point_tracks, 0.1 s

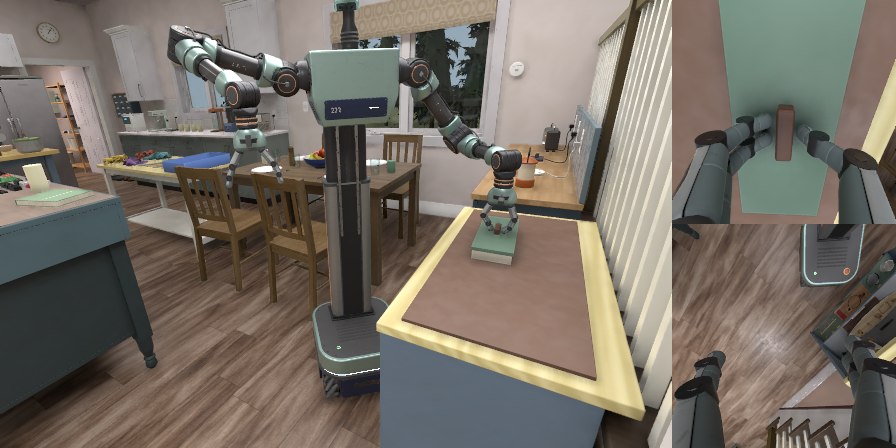R -238 -129 985, 5 93 36, 98 -11 15, 126, tips 0 -75 146, 12 74 147, -12 74 147. L 566 13 1170, 6 93 35, -87 -13 48, 25, tips 0 22 144, 12 -20 146, -12 -20 146. Base. Camera 534, -5 -93 -36
0: (248.2, 137.5, 0.941)
1: (228.6, 181.6, 0.974)
2: (279.2, 176.9, 0.995)
3: (0.000, -0.075, 0.146)
4: (0.012, 0.074, 0.147)
5: (-0.012, 0.074, 0.147)
10: (501.1, 193.6, 1.127)
11: (489.9, 225.9, 1.181)
12: (504.2, 227.6, 1.159)
13: (0.000, 0.022, 0.144)
14: (0.012, -0.020, 0.146)
15: (-0.012, -0.020, 0.146)
base: (0.000, 0.000, 0.000)

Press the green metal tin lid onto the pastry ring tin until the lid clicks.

0: (248.2, 137.5, 0.941)
1: (228.6, 181.6, 0.974)
2: (279.2, 176.9, 0.996)
10: (501.0, 193.8, 1.128)
11: (484.1, 225.3, 1.190)
12: (510.2, 228.5, 1.151)
13: (0.000, 0.042, 0.145)
14: (0.012, -0.040, 0.146)
15: (-0.012, -0.040, 0.146)
